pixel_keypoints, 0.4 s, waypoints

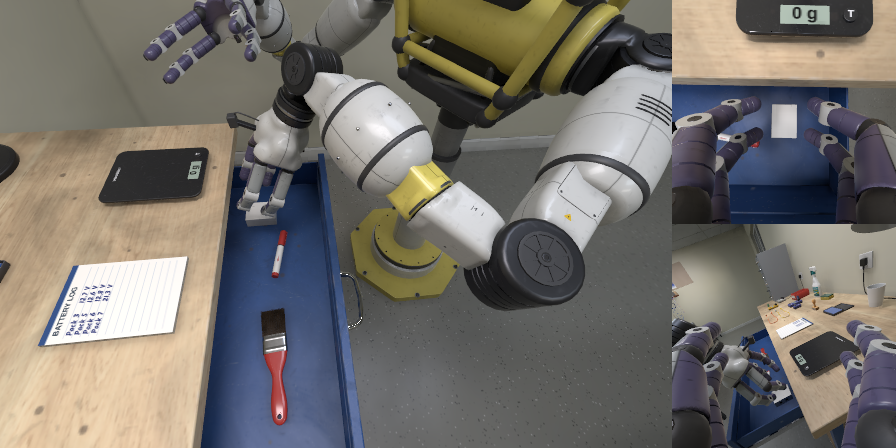R -304 -384 688, -15 84 -52, -94 5 35, 202, tips 29 -117 235, 29 116 235, -29 116 235, -29 -116 235. L -203 -86 779, -48 57 67, -12 -80 59, 74, tips 30 50 235, 29 -50 235, -29 -50 235, -29 49 235. Camera 692, 3 -60 -80

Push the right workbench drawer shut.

R383204500405225500328261500 L458370398438414402439444417t500486500i500513500m500514500r500487500
